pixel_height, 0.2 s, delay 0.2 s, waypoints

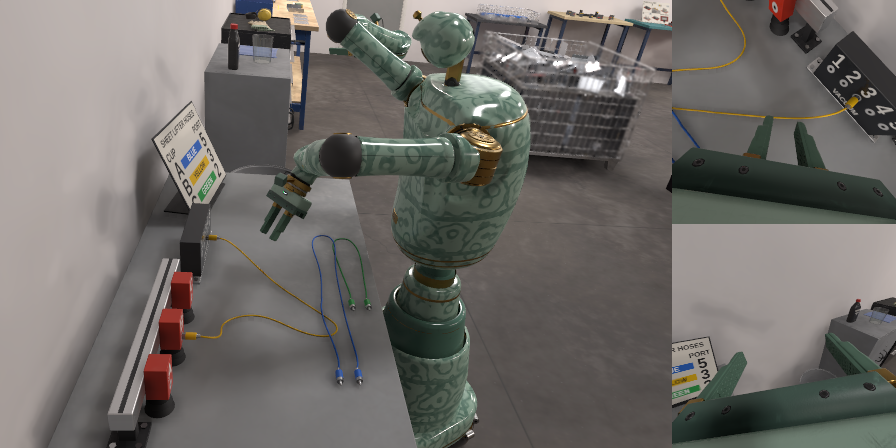R 52 352 1919, -87 16 46, 41 -24 88, 110. L -97 696 1194, -43 83 -36, -67 -3 74, 31. Base. Camera 813, 5 48 88, 99 -10 0

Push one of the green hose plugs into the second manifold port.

R340043461 L283236116500479498500 B500500500
